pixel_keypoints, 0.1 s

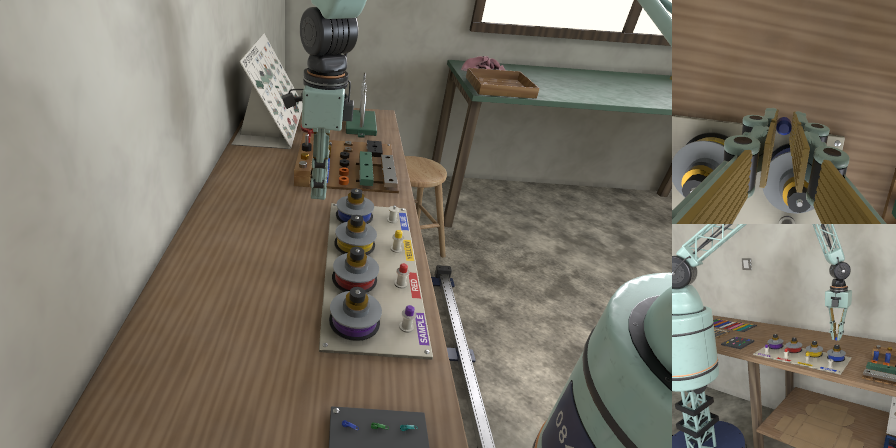R -39 -85 1051, -8 83 56, 4 -55 83, 15. Base. Camera 610, 6 -84 -55

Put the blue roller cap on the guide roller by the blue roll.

R509361499505439501505430496 B500500500
